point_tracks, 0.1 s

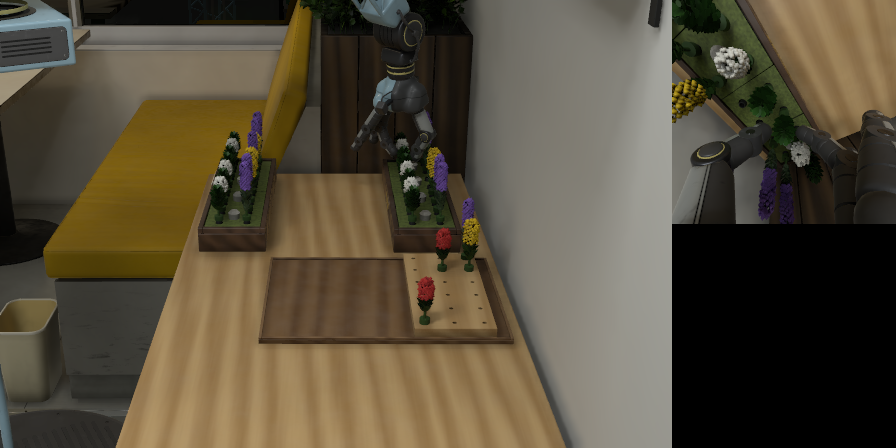R 152 -167 2061, 7 86 50, -83 -22 51, 32, tips 0 -29 176, 30 108 170, 0 27 178, -30 97 176. Base. Camera 780, 0 -92 -39
0: (400.8, 98.5, 2.001)
1: (413.1, 150.6, 2.048)
2: (392.8, 146.3, 2.074)
3: (0.000, -0.029, 0.176)
4: (0.030, 0.108, 0.170)
5: (0.000, 0.027, 0.178)
6: (-0.030, 0.097, 0.176)
base: (0.000, 0.000, 0.000)

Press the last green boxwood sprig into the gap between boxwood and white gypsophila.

0: (400.9, 97.1, 1.999)
1: (413.3, 149.2, 2.046)
2: (392.7, 144.9, 2.073)
